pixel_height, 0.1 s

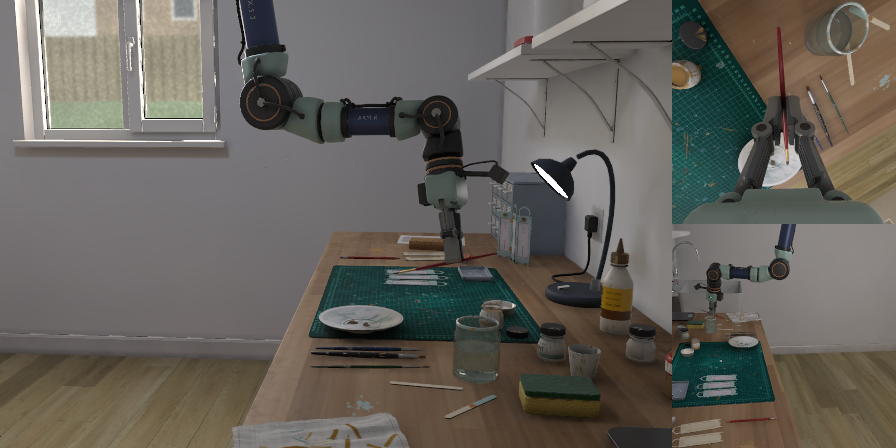R 197 218 1067, 8 95 -31, -49 -23 -84, 5. Base. Camera 377, 0 15 99, 100 0 0

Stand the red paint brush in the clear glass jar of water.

R473249176491506494495 B500500500
